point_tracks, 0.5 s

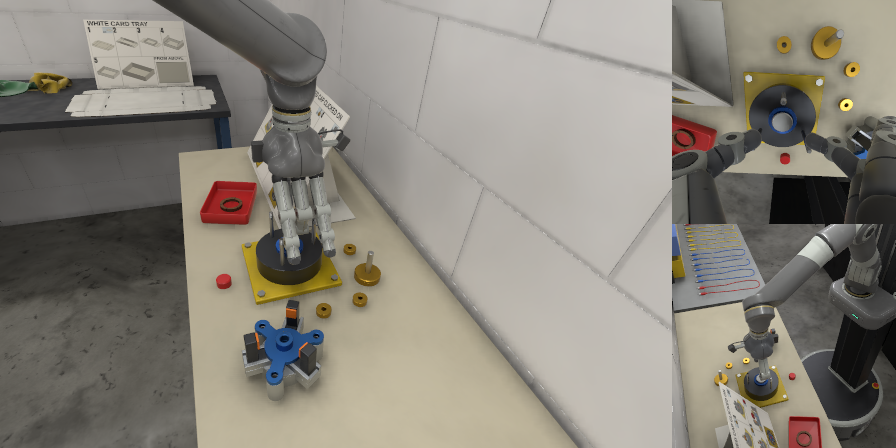R -81 -15 673, -7 80 60, 35 58 -74, 55, tips 0 -41 165, 30 121 161, 0 38 167, -30 124 157. Camera 523, 7 -80 -60
0: (291.0, 156.1, 0.601)
1: (286.3, 203.9, 0.700)
2: (296.9, 226.5, 0.645)
3: (0.000, -0.041, 0.165)
4: (0.030, 0.121, 0.161)
5: (0.000, 0.038, 0.167)
6: (-0.030, 0.124, 0.157)

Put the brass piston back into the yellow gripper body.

0: (340.6, 163.7, 0.600)
1: (331.1, 214.8, 0.689)
2: (341.2, 230.6, 0.650)
3: (0.000, -0.029, 0.158)
4: (0.030, 0.124, 0.157)
5: (0.000, 0.027, 0.160)
6: (-0.030, 0.125, 0.157)
